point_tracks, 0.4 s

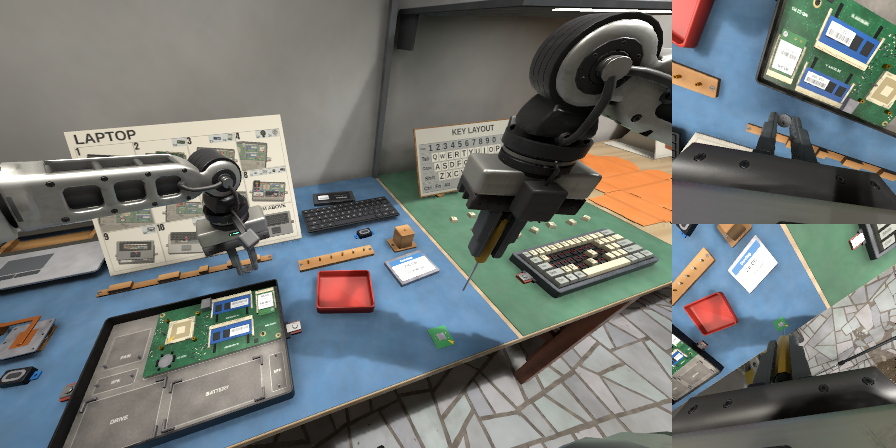R 204 30 330, 0 78 63, 99 6 -8, 16. L -182 85 499, 0 77 63, -90 28 -34, 18. Base. Head -17 39. Camera 426, 0 -78 -63
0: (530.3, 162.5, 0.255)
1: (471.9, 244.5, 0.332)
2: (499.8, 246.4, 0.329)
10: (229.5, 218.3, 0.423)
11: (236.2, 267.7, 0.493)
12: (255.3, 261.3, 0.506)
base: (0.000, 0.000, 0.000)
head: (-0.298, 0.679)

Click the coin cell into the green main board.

0: (530.3, 162.3, 0.255)
1: (478.1, 244.9, 0.331)
2: (493.6, 245.9, 0.329)
10: (177.9, 249.6, 0.354)
11: (200.4, 302.3, 0.423)
12: (210.7, 293.8, 0.437)
